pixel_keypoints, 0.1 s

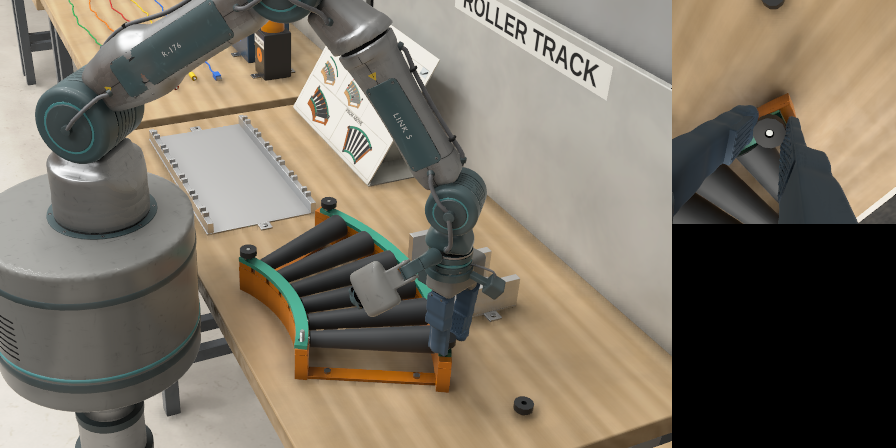R 159 180 1439, -3 85 52, -72 35 -60, 27. Base. Camera 1838, 3 -85 -52

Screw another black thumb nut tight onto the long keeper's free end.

R608577501606672495595677508 B500500500
